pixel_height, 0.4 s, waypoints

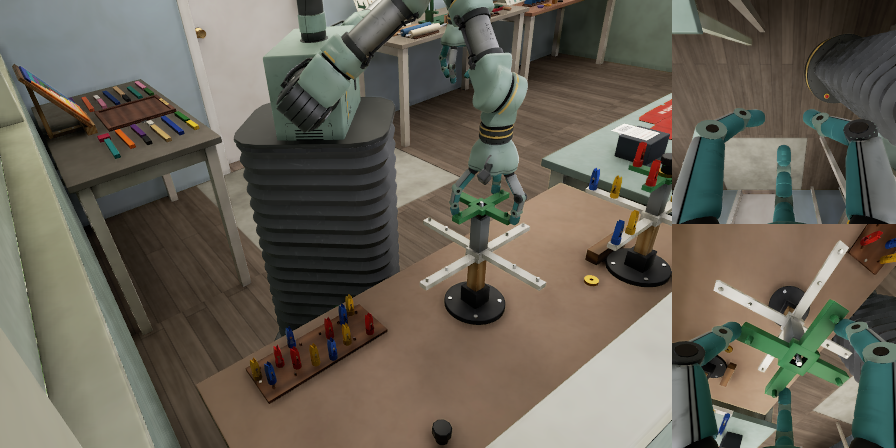R 258 544 841, 0 100 1, -56 -1 83, 116, tips 0 -60 147, 59 35 147, -59 35 147. L 313 465 1452, 0 100 0, -43 0 -90, 50, tips 0 33 146, 28 -17 146, -29 -17 147. Base. Camera 829, -6 55 83, 99 10 0

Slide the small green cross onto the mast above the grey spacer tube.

R489207280500500500485t500519499i497488501m503488501 L455074364500500500499t500500500i500500500m501500499 B500500500
